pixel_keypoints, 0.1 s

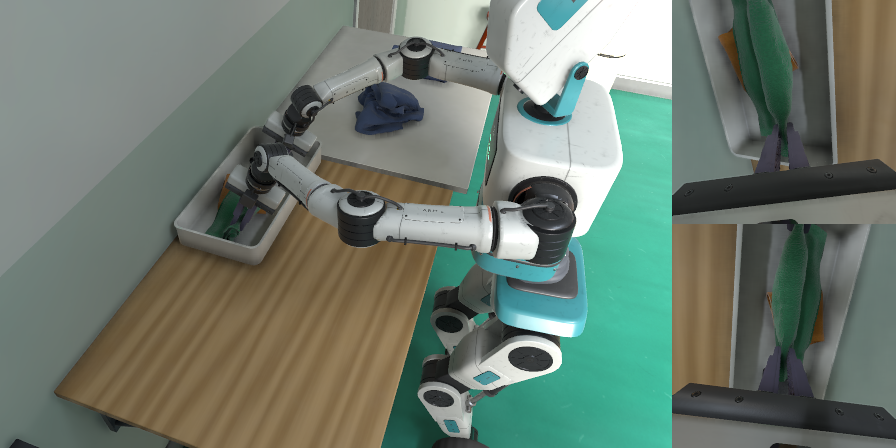R -178 -156 1454, -41 55 73, -85 -51 -10, 12. L -246 -3 1325, -41 55 73, 85 51 10, 11. Base. Camera 1788, 3 -71 -70

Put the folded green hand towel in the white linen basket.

R448370500440419500432413501 L416455501407501500399494501 B500500500
